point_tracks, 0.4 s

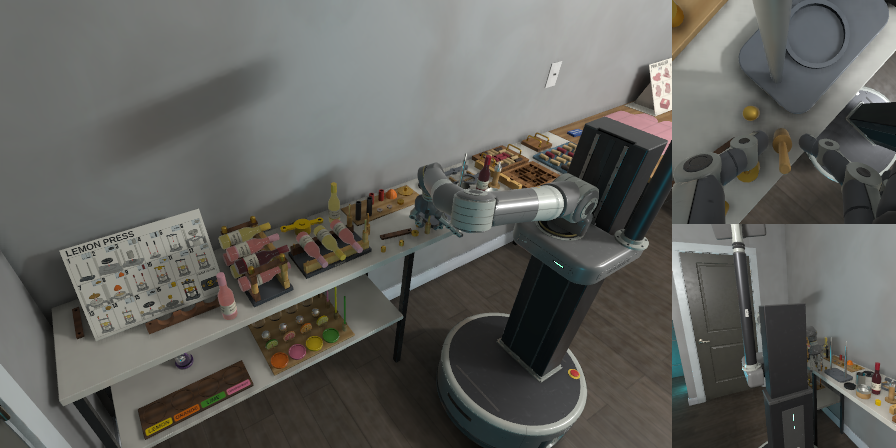R 369 3 1706, 14 60 79, 94 18 -30, 35, tips 0 -30 176, 30 124 157, 0 28 178, -30 125 157. Base. Camera 1906, -1 -79 -62
0: (428.9, 204.5, 1.612)
1: (420.9, 222.4, 1.714)
2: (434.7, 224.9, 1.698)
3: (0.000, -0.030, 0.176)
4: (0.030, 0.124, 0.157)
5: (0.000, 0.028, 0.178)
6: (-0.030, 0.125, 0.157)
base: (0.000, 0.000, 0.000)

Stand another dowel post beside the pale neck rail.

0: (428.8, 204.5, 1.612)
1: (423.6, 222.9, 1.711)
2: (431.7, 224.4, 1.702)
3: (0.000, -0.021, 0.174)
4: (0.030, 0.122, 0.159)
5: (0.000, 0.014, 0.174)
6: (-0.030, 0.122, 0.159)
